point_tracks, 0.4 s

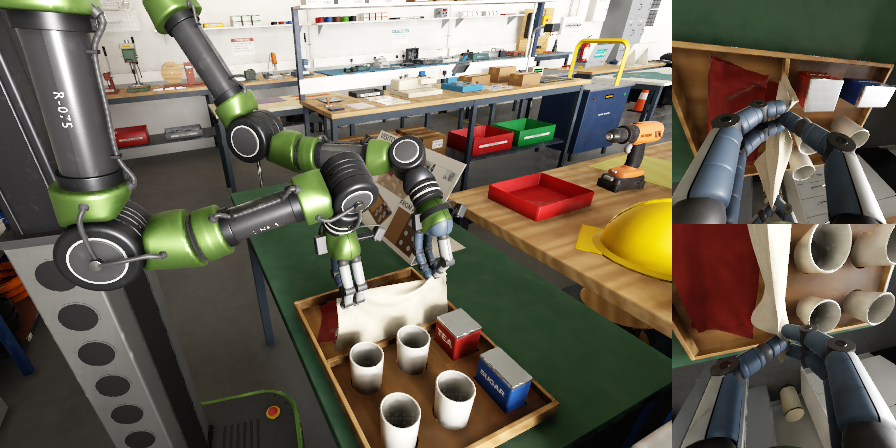R 23 139 666, 14 95 27, 37 20 -91, 0, tips 0 -5 141, 12 6 144, -12 6 144. L 200 98 728, 13 95 30, 37 23 -90, 0, tips 0 4 141, 12 -7 144, -12 -5 144. Base. Camera 579, -4 -88 -47
0: (338.8, 236.9, 0.634)
1: (345.2, 295.9, 0.675)
2: (349.6, 300.2, 0.657)
3: (0.000, -0.005, 0.141)
4: (0.012, 0.006, 0.144)
5: (-0.012, 0.006, 0.144)
10: (430.8, 214.6, 0.693)
11: (436.7, 272.9, 0.719)
12: (430.6, 269.5, 0.737)
13: (0.000, 0.004, 0.141)
14: (0.012, -0.007, 0.144)
15: (-0.012, -0.005, 0.144)
base: (0.000, 0.000, 0.000)

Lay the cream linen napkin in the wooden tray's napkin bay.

0: (334.6, 234.8, 0.650)
1: (343.5, 294.9, 0.682)
2: (347.6, 298.2, 0.663)
3: (0.000, 0.009, 0.133)
4: (0.012, -0.007, 0.138)
5: (-0.012, -0.006, 0.138)
10: (428.2, 214.3, 0.701)
11: (435.1, 272.3, 0.725)
12: (429.1, 269.0, 0.743)
13: (0.000, -0.011, 0.133)
14: (0.012, 0.007, 0.138)
15: (-0.012, 0.009, 0.138)
